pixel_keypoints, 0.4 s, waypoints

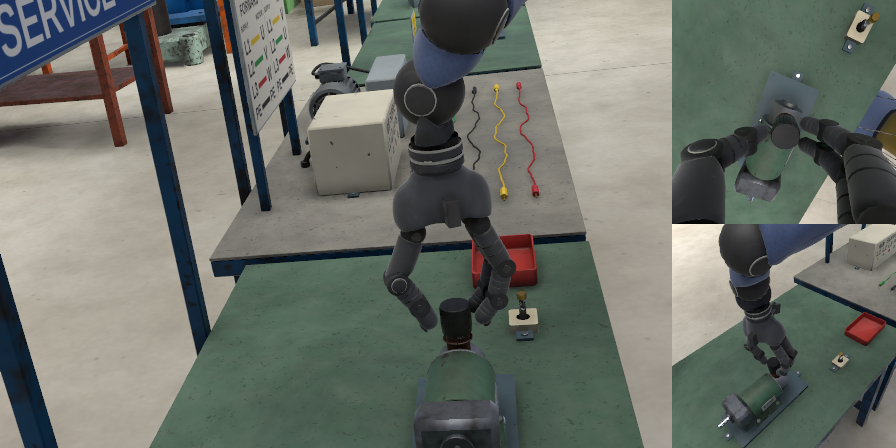R 138 99 1106, 15 92 37, 97 -20 11, 40, tips 0 -32 176, 15 31 178, -15 31 178. Base. Camera 667, -14 -92 -37

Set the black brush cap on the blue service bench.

R606482502592615522640628482t500500500i500500500m500500500 B500500500
